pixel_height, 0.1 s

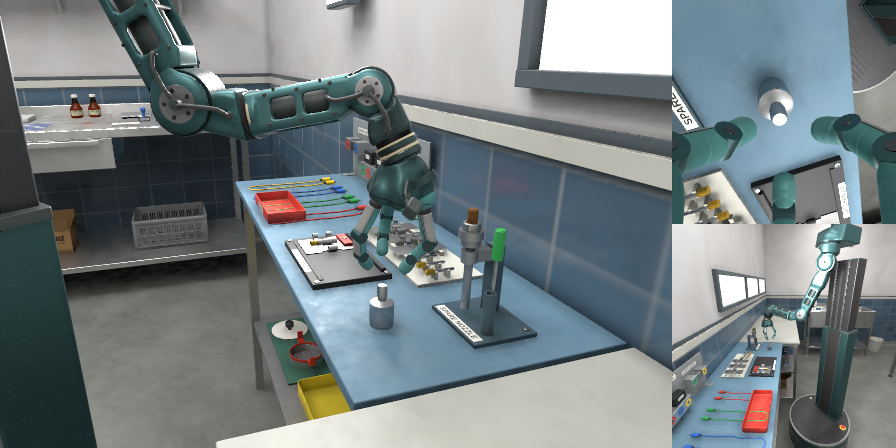R 74 291 694, -16 98 10, -87 -19 46, 47, tips 0 -32 153, 27 16 153, -28 16 153. Base. Camera 406, 0 32 95, 100 0 0

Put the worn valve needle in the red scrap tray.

R393224166495492494499t500499500i500500500m500500500 B500500500
